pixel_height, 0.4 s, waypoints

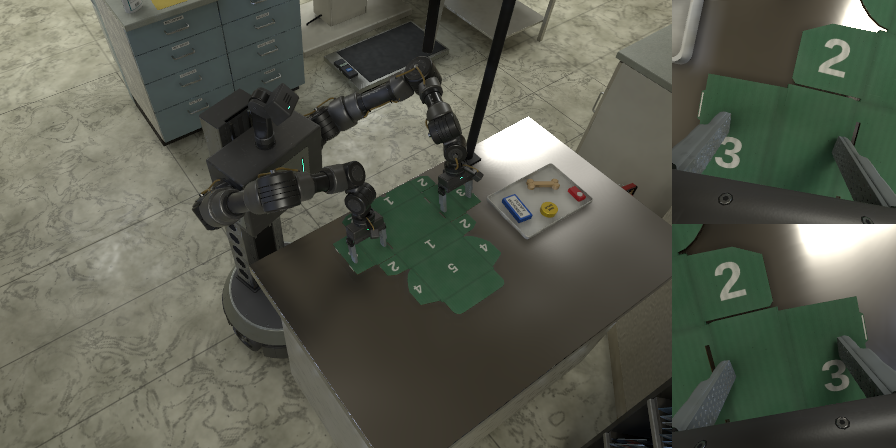R 94 1407 958, 15 96 -23, -83 0 -56, 100. L 393 1407 1157, 15 96 -22, -83 0 -56, 100. Base. Camera 1423, -1 80 60, 100 1 0

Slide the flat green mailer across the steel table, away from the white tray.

R369263009502495501501 L453208006501495501501 B500500501
